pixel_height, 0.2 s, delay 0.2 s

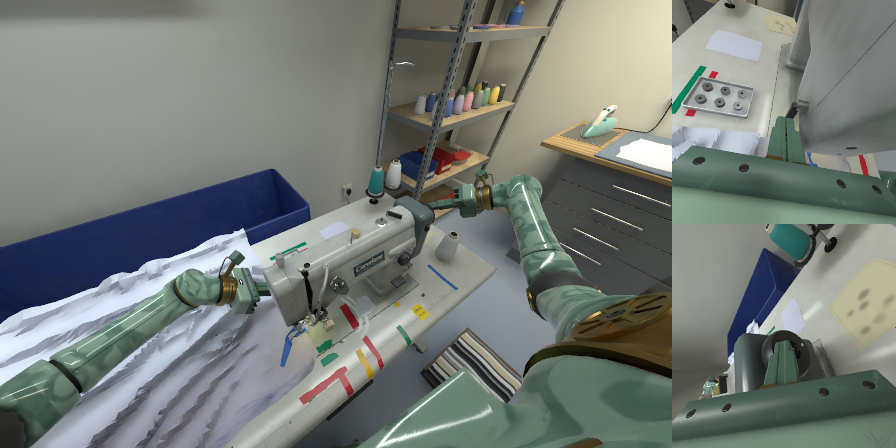R 296 440 569, -77 51 39, 63 71 31, 0. L -160 553 351, 72 58 39, 51 -5 -86, 0. Base. Head -28 42. Camera 673, 0 67 74, 100 0 0

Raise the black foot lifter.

R422214187499498501500 L276288120500500500505 B500500500
